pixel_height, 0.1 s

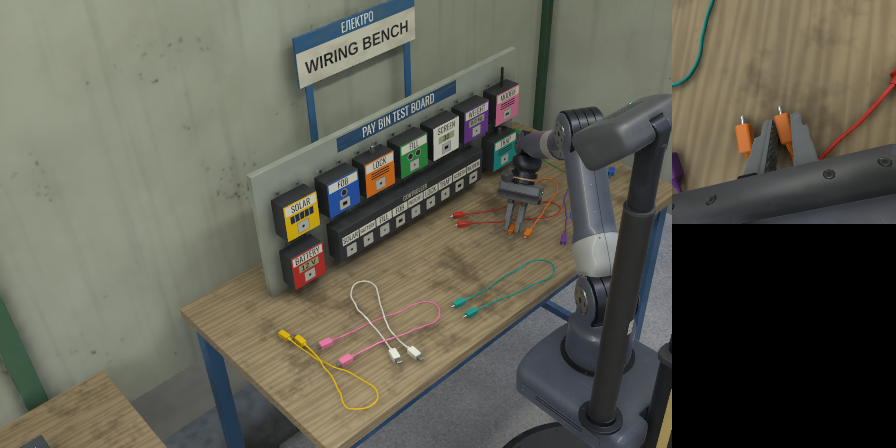R 373 1227 1630, -25 87 -43, -87 0 49, 17. Base. Camera 1242, -5 58 81, 100 8 0

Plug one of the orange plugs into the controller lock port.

R511227012501500501483 B500500500
